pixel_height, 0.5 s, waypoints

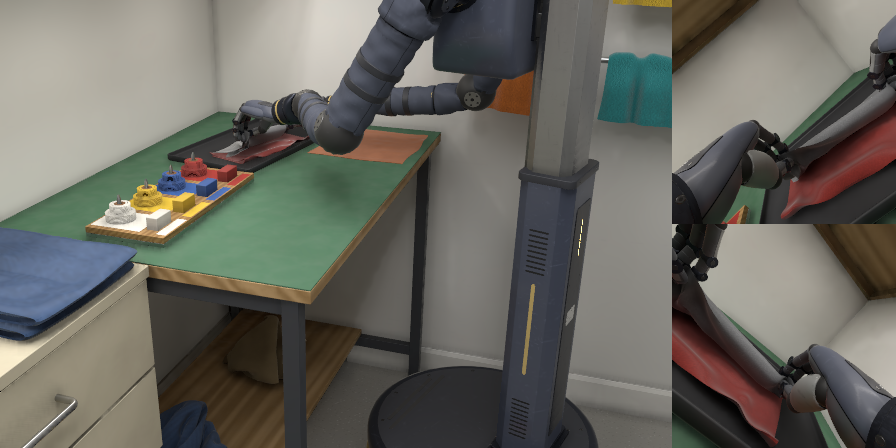R -132 564 2065, -56 77 30, -73 -63 25, 0, tips 16 52 119, 22 61 126, 3 55 124, -12 51 122, -27 53 109. L -220 534 1876, -49 83 27, 67 56 -50, 0, tips 19 -48 121, 21 -60 126, 4 -43 123, -13 -47 121, -27 -49 110. Base. Camera 596, 0 38 93, 100 0 0

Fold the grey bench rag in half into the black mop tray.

Rt504525483i497473488m502491495r500500500l500500500 L246135063500500500500t502469480i498527488m501508495r500499500l500500500 B500500500
